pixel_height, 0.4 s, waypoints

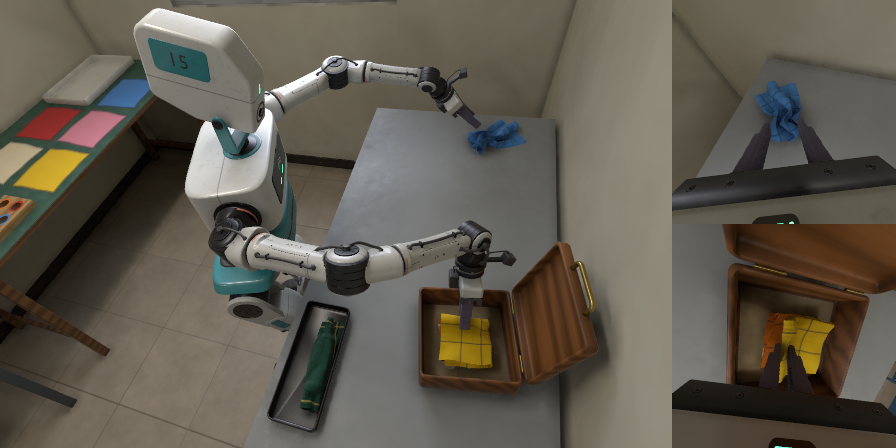R 184 982 434, -4 94 -33, -13 -34 -93, 12. L 352 929 1161, 64 76 11, 16 0 -99, 49. Base. Camera 1052, -11 77 62, 99 15 0

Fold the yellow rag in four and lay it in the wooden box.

R463319062496500500495 L472118123 B500500500
